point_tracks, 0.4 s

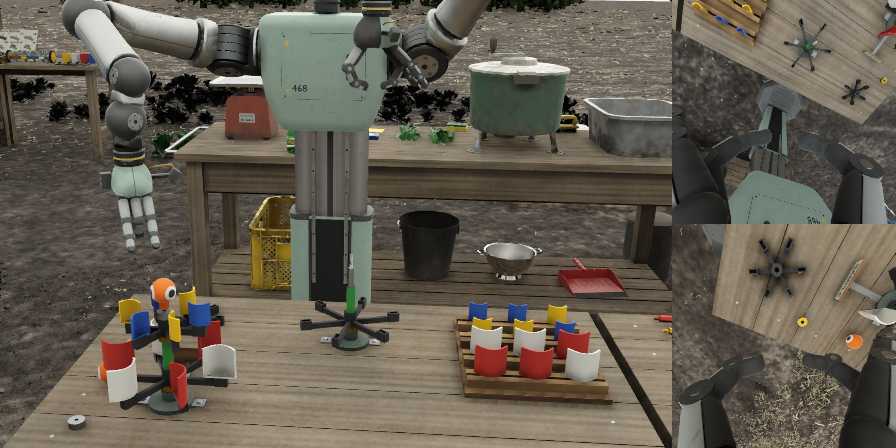R -404 19 1483, -1 94 34, 39 31 -87, 38, tips 0 -29 129, 23 101 131, 0 26 131, -23 101 131. L 79 -278 1515, -1 95 31, -95 8 -29, 26, tips 0 23 129, 23 -102 129, 0 -21 131, -23 -100 131. Base. Camera 1550, 1 -95 -31
0: (129.8, 175.0, 1.443)
1: (132.5, 227.7, 1.508)
2: (136.9, 237.0, 1.458)
3: (0.000, -0.029, 0.129)
4: (0.023, 0.101, 0.131)
5: (0.000, 0.026, 0.131)
6: (-0.023, 0.101, 0.131)
10: (375.1, 28.4, 1.478)
11: (362.9, 88.8, 1.509)
12: (383.9, 88.1, 1.522)
13: (0.000, 0.023, 0.129)
14: (0.023, -0.102, 0.129)
15: (0.000, -0.021, 0.131)
16: (-0.023, -0.100, 0.131)
base: (0.000, 0.000, 0.000)

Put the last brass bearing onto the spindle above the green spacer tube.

0: (127.5, 236.4, 1.447)
1: (133.2, 286.3, 1.513)
2: (131.0, 298.2, 1.458)
4: (0.023, 0.103, 0.129)
5: (0.000, 0.027, 0.130)
6: (-0.023, 0.104, 0.128)
10: (375.2, 28.5, 1.478)
11: (363.1, 88.9, 1.509)
12: (383.9, 88.2, 1.522)
15: (0.000, -0.020, 0.131)
16: (-0.023, -0.104, 0.128)
